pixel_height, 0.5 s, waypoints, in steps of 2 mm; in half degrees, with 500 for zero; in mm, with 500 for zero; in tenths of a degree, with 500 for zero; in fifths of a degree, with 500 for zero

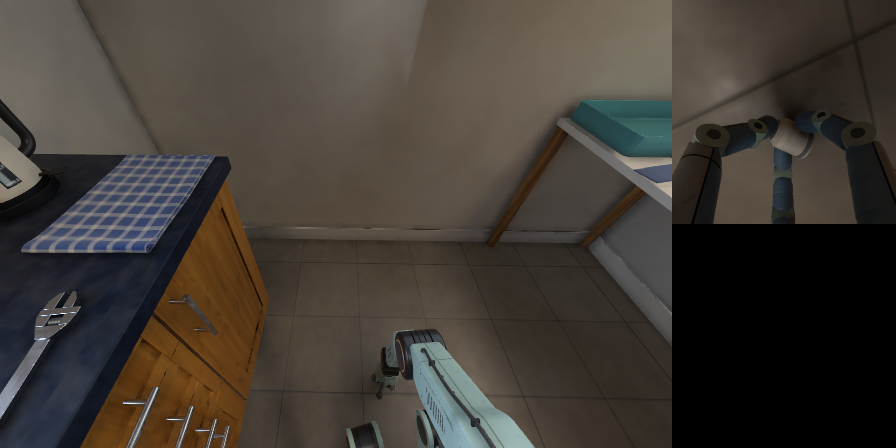R 198 1227 306, 0 100 -1, -55 1 84, 21, tips 0 -15 146, 18 9 146, -18 9 146. Base. Head -11 45. Camera 1260, 0 71 71, 100 0 0

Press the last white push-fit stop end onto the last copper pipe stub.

R382366058500493501485t500511494i480492490m519493491 B500500500 E501500
